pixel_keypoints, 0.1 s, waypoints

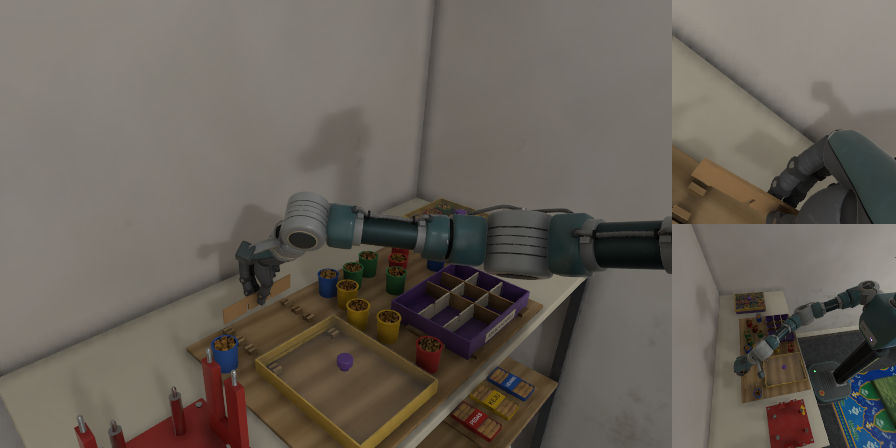R -143 133 883, -7 88 47, -71 -37 60, 0, tips 15 40 124, 24 53 125, 6 55 125, -10 40 62, -21 39 57. Base. Camera 1412, 2 -90 -43

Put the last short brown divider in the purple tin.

R423501486428593484420583489t501507498i499496498m499497498r500500498l500500500 B500501500
